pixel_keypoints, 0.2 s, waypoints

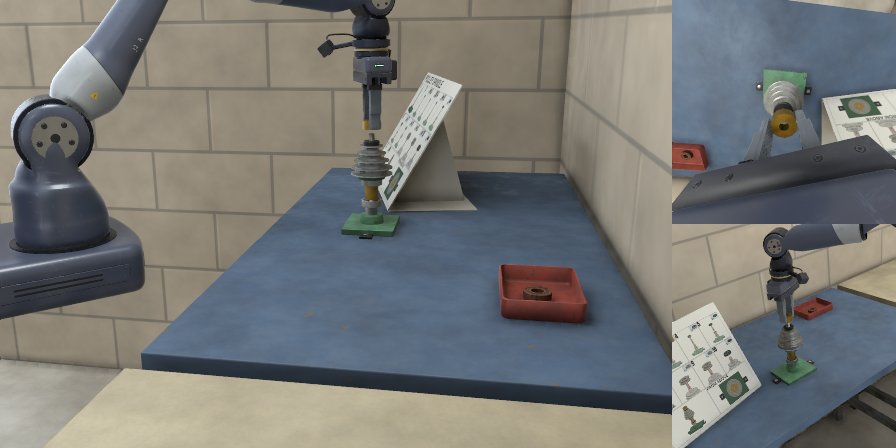R 68 -194 1348, 2 96 27, -20 -26 95, 34. Base. Camera 382, -1 -96 -27

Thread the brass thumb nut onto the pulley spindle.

R533254501535351513532349489 B500500500
